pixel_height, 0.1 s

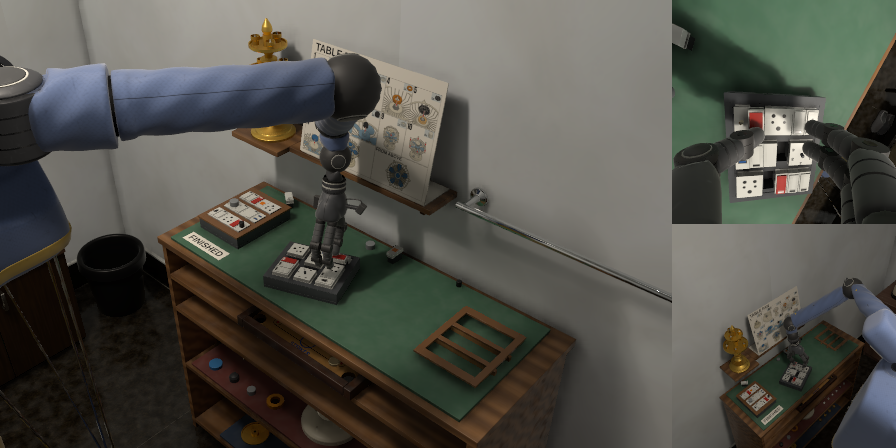R -27 1138 1536, -6 98 -16, -37 -17 -91, 51, tips 0 -37 176, 15 36 178, -15 36 178. Base. Camera 1238, -1 56 83, 100 1 0

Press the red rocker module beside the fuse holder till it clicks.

R329255096499500500502t500499500i500500500m500500500
